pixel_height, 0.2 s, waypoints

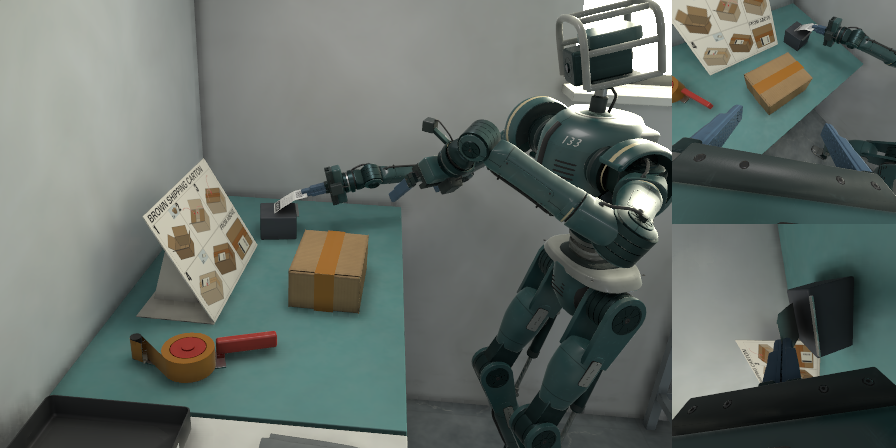R -70 685 1746, -96 25 -11, 25 97 2, 0. L 185 453 1188, -40 70 59, 83 1 56, 110. Base. Camera 816, 1 41 91, 100 -3 0

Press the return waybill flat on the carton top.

R307190143496498506500 L416190363 B500500500
